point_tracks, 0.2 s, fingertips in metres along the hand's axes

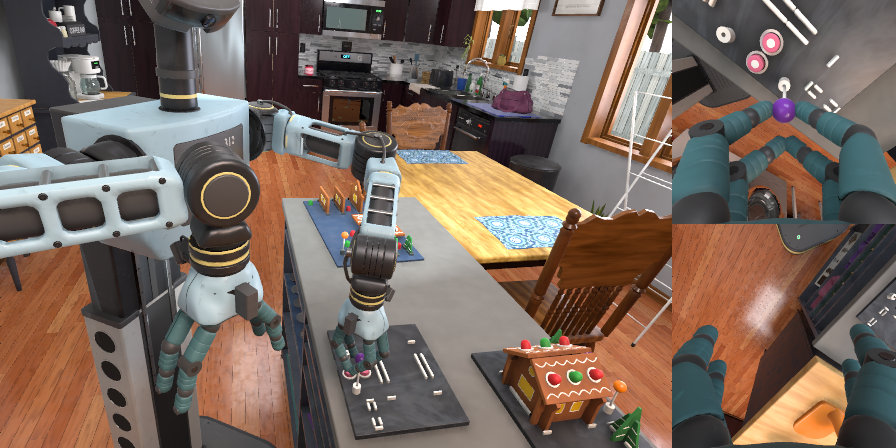R -130 159 486, -8 90 43, 66 -28 70, 112, tips 19 -66 131, 19 66 131, -19 66 131, -19 -66 131. L 36 252 757, -11 90 41, 78 34 -53, 16, tips 19 16 130, 19 -16 130, -19 -4 129, -19 7 129. Base. Camera 653, 8 -90 -43
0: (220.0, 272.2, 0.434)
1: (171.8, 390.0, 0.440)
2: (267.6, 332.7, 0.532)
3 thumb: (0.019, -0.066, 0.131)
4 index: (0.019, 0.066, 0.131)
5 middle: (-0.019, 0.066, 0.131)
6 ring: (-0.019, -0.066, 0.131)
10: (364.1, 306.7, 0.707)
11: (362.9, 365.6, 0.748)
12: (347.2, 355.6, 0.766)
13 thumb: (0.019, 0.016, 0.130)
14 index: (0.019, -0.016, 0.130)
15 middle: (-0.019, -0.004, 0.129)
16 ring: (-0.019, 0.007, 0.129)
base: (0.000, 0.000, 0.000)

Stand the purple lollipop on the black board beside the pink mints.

0: (220.0, 272.3, 0.434)
1: (171.7, 390.2, 0.440)
2: (267.5, 332.8, 0.532)
10: (363.9, 308.1, 0.709)
11: (359.4, 364.7, 0.753)
12: (350.2, 358.8, 0.764)
13 thumb: (0.019, 0.004, 0.125)
14 index: (0.019, 0.004, 0.121)
15 middle: (-0.019, 0.012, 0.120)
16 ring: (-0.019, -0.008, 0.121)
